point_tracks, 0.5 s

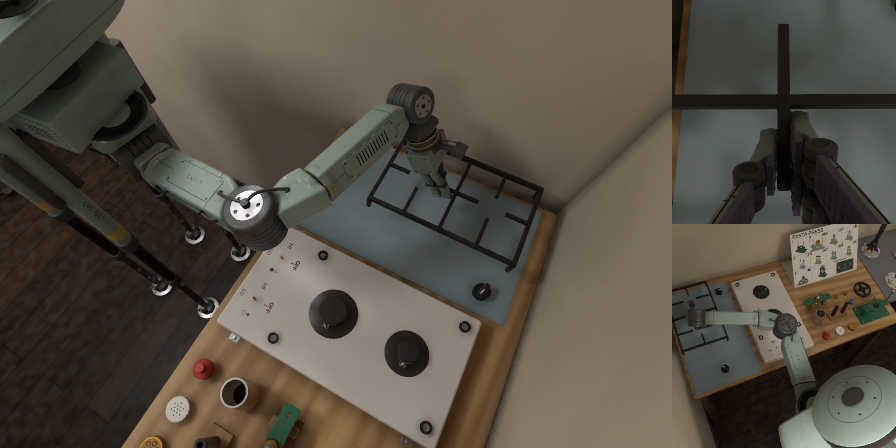R 250 -82 876, 44 61 66, -49 78 -39, 7. Base. Camera 835, -2 -45 -89
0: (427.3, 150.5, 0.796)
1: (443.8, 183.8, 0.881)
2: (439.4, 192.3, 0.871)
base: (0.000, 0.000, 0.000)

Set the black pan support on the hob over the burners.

0: (405.8, 176.7, 0.753)
1: (425.6, 210.5, 0.835)
2: (422.0, 217.4, 0.827)
